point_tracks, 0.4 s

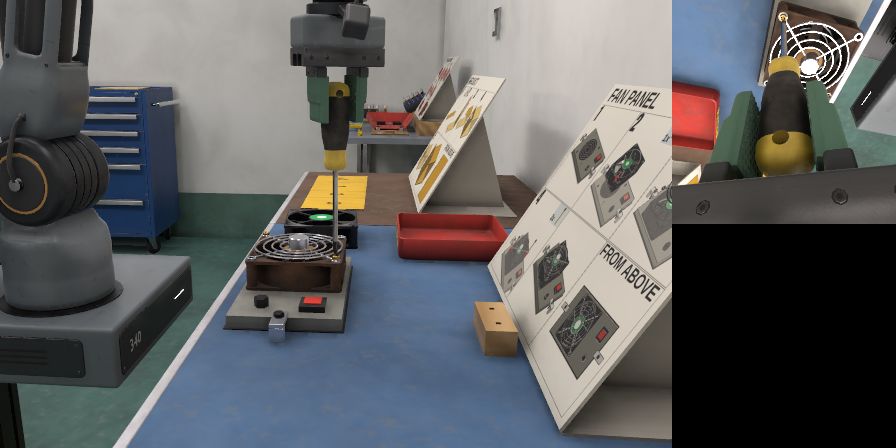R 1 -130 715, -1 96 26, -93 8 -35, 31. Base. Camera 288, 1 -97 -25
0: (336.9, 0.0, 0.683)
1: (355.9, 109.7, 0.724)
2: (314.4, 110.5, 0.706)
base: (0.000, 0.000, 0.000)

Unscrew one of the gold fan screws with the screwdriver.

0: (337.4, 1.3, 0.682)
1: (352.7, 111.1, 0.721)
2: (318.9, 111.8, 0.707)
